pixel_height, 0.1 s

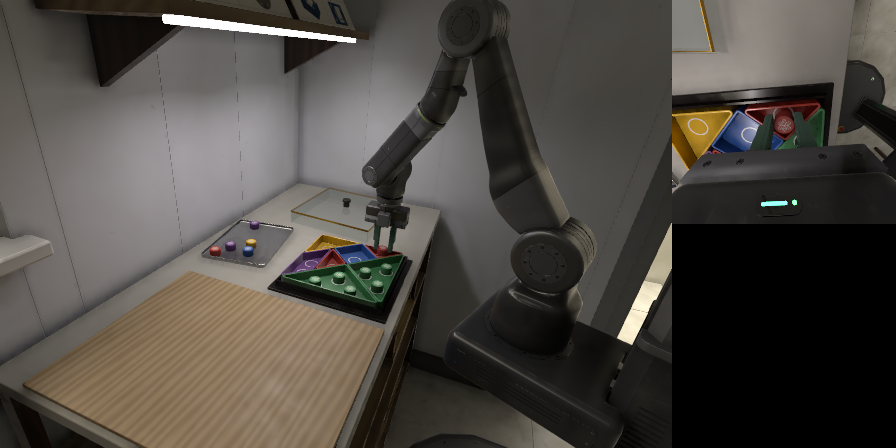R 161 495 936, 0 100 0, 93 0 -37, 29. Base. Camera 548, 2 42 91, 100 -6 0

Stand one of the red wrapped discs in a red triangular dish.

R381250038500500500496 B500500500
